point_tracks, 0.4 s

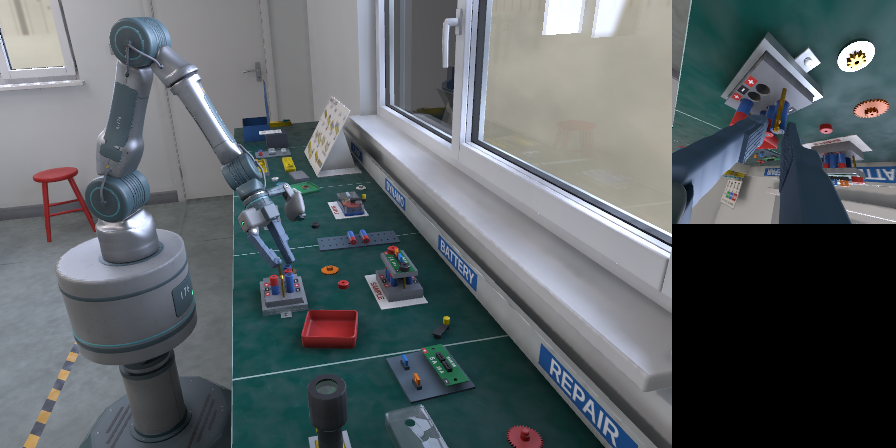R -118 87 1207, 48 87 -15, 75 -32 58, 21. Base. Camera 629, -5 -92 -39
0: (263.7, 215.9, 1.225)
1: (279.3, 261.9, 1.196)
2: (293.1, 255.8, 1.219)
base: (0.000, 0.000, 0.000)

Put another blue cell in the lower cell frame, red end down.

0: (272.6, 194.5, 1.234)
1: (287.4, 239.1, 1.199)
2: (299.0, 235.9, 1.231)
